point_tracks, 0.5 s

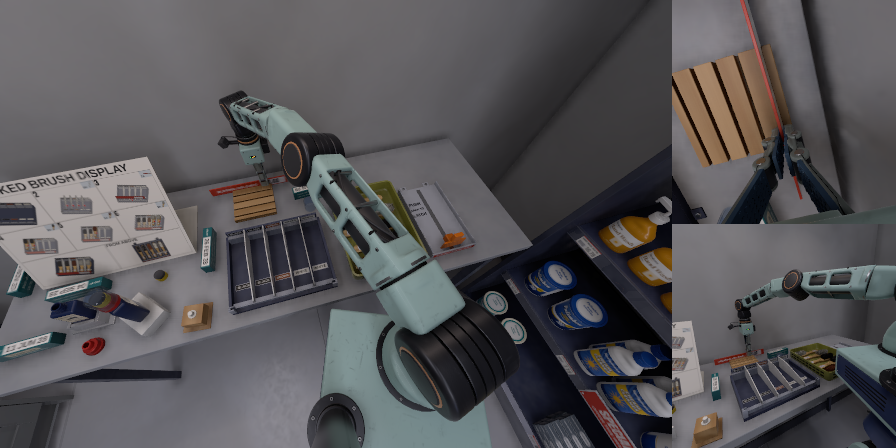R -260 -158 877, 0 53 85, -26 -82 51, 3. Base. Camera 695, 0 -53 -85
0: (253.5, 153.5, 0.775)
1: (263.4, 181.5, 0.871)
2: (262.7, 176.9, 0.883)
base: (0.000, 0.000, 0.000)

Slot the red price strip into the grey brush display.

0: (249.3, 142.3, 0.737)
1: (260.1, 172.5, 0.834)
2: (259.4, 168.4, 0.844)
